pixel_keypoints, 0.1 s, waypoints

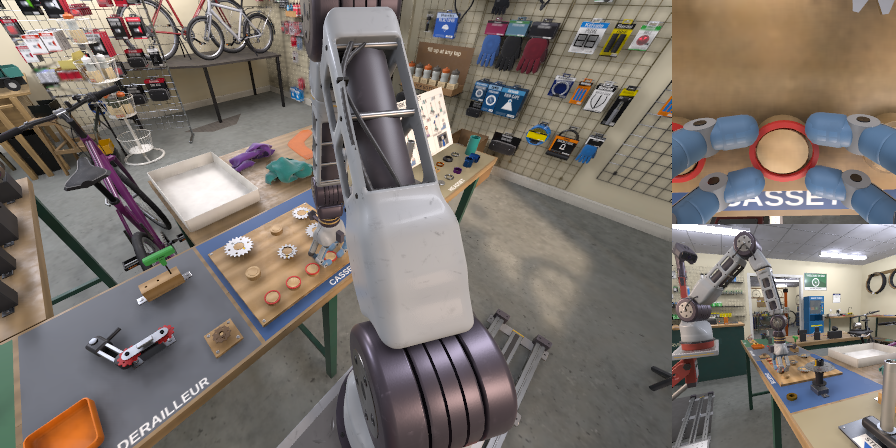R -18 103 817, 0 75 66, 72 -46 52, 26, tips 18 -21 131, 18 20 131, -18 21 131, -18 -20 131. Base. Camera 631, 0 -75 -67

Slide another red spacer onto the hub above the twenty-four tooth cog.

R492507499490552505496544495t500503499i500494498m500493497r500507497 B500500500
